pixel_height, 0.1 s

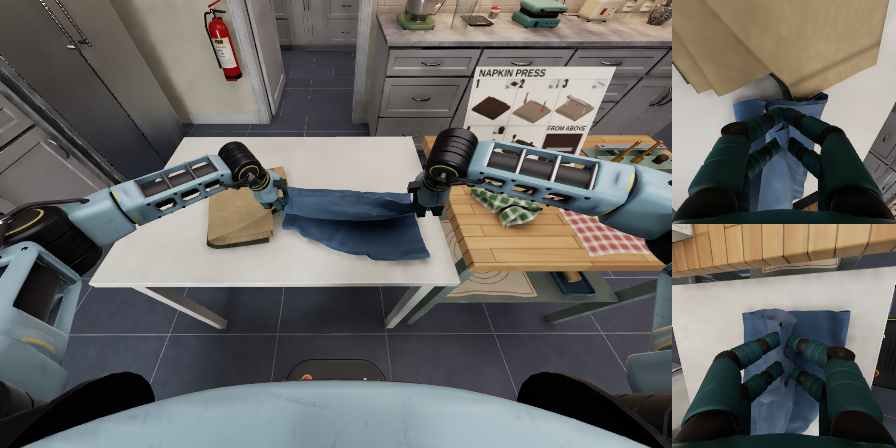R 228 444 383, 17 93 34, 2 34 -94, 0, tips 19 -9 129, 19 6 128, -19 8 129, -19 -7 129. L -170 513 458, 13 92 37, 4 -38 92, 0, tips 19 4 131, 19 -5 132, -19 -7 129, -19 8 129. Base. Head 0 54. Camera 612, 0 81 58, 100 0 0

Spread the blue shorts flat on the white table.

R422212146508500504500t500521488i500471480m500469479r500531479 L280201088508501501500t500474483i500537471m500532478r500468478 B500500500 E499500
